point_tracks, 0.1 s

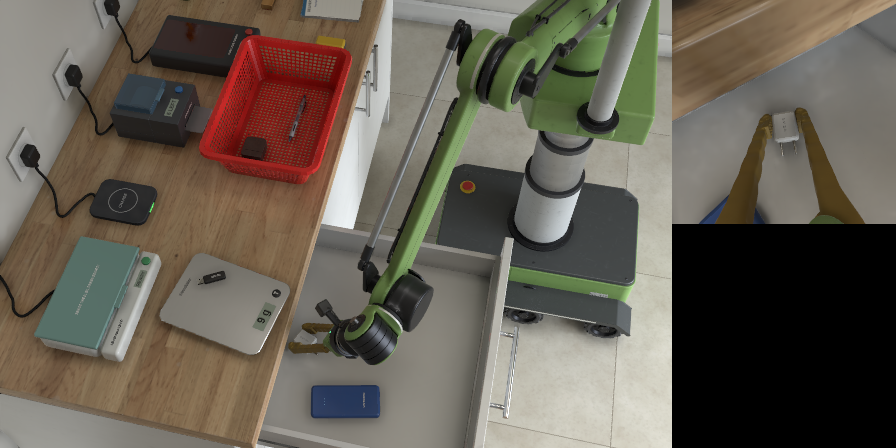R -70 241 1783, -53 11 84, 55 -71 44, 34. Camera 2404, -3 -55 -84
0: (331.7, 337.2, 1.682)
1: (294.5, 347.2, 1.771)
2: (309.0, 327.2, 1.795)

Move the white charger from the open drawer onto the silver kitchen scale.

0: (339.9, 331.8, 1.660)
1: (306.1, 336.4, 1.756)
2: (311.4, 328.8, 1.765)
